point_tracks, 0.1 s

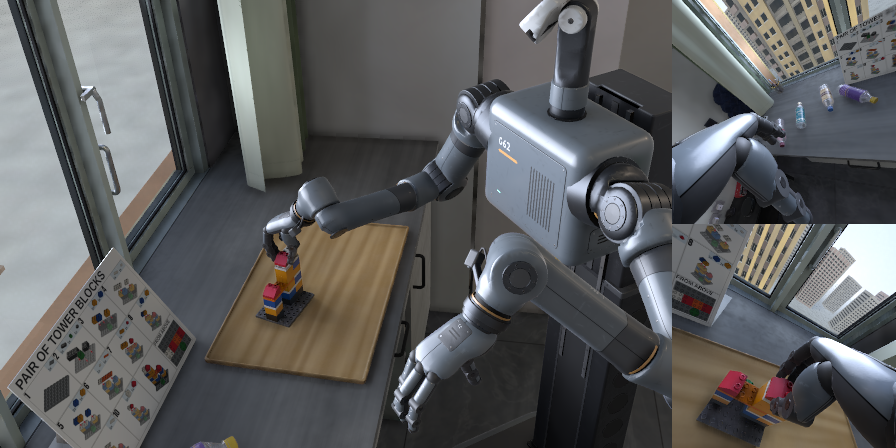R -127 78 1796, 4 82 57, -84 -28 47, 26, tips 16 25 123, 25 66 125, 6 68 124, -13 42 57. L 145 238 1065, 7 81 58, 91 -29 31, 96, tips 17 13 122, 29 -106 123, 6 -107 125, -18 -107 121. Base. Camera 1240, -7 -82 -58
0: (277.3, 213.9, 1.728)
1: (289.5, 258.3, 1.786)
2: (274.1, 252.6, 1.807)
3: (0.016, 0.025, 0.123)
4: (0.025, 0.066, 0.125)
5: (0.006, 0.068, 0.124)
6: (-0.013, 0.042, 0.057)
10: (438.4, 329.3, 0.995)
11: (472.4, 376.8, 1.082)
12: (401.6, 406.4, 1.047)
13: (0.017, 0.013, 0.122)
14: (0.029, -0.106, 0.123)
15: (0.006, -0.107, 0.125)
16: (-0.018, -0.107, 0.121)
base: (0.000, 0.000, 0.000)

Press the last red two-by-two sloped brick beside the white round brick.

0: (277.0, 214.6, 1.733)
1: (286.7, 257.9, 1.794)
2: (276.2, 254.1, 1.809)
3: (0.020, 0.059, 0.111)
4: (0.023, 0.048, 0.119)
5: (0.006, 0.053, 0.118)
6: (-0.013, 0.041, 0.057)
10: (438.2, 329.3, 0.996)
11: (472.2, 376.8, 1.082)
12: (401.4, 406.4, 1.047)
